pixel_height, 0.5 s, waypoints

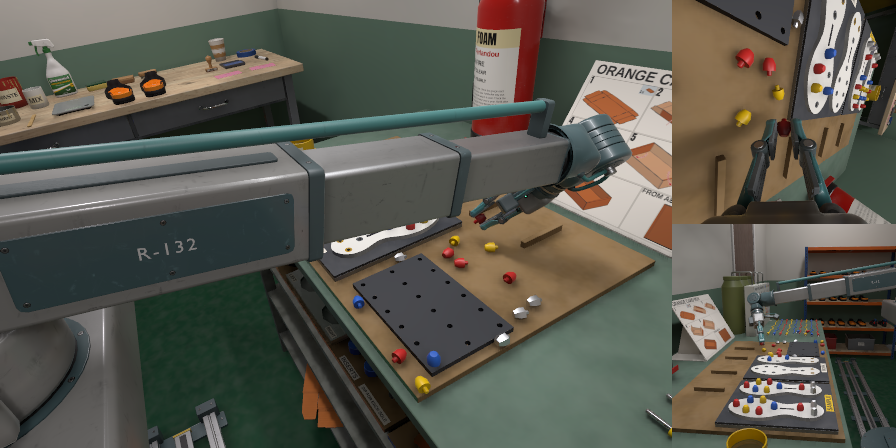R 224 449 673, -51 74 45, -49 -67 56, 17. Base. Camera 525, -7 54 84, 99 12 0

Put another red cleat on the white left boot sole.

R457196079552413436483
